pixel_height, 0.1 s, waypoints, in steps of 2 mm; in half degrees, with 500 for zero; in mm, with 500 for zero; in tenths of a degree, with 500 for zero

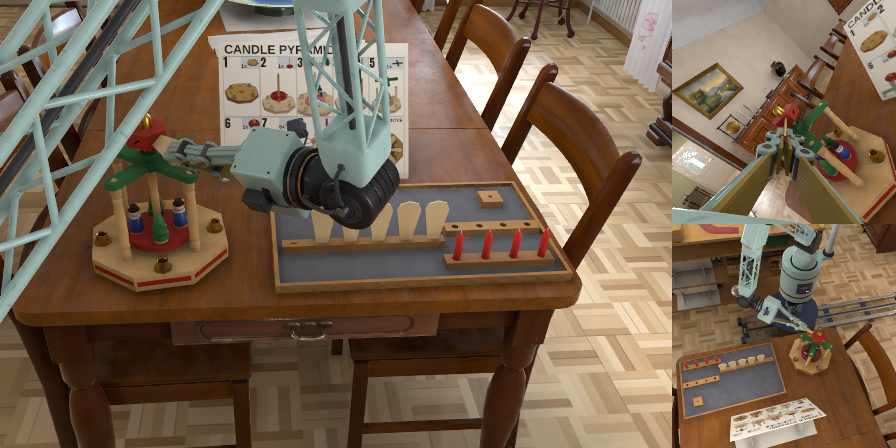R -229 537 959, -83 17 52, 41 82 39, 1. Base. Camera 1544, 2 57 82, 100 -4 0

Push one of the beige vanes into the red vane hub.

R172156504499516499499 B500499500
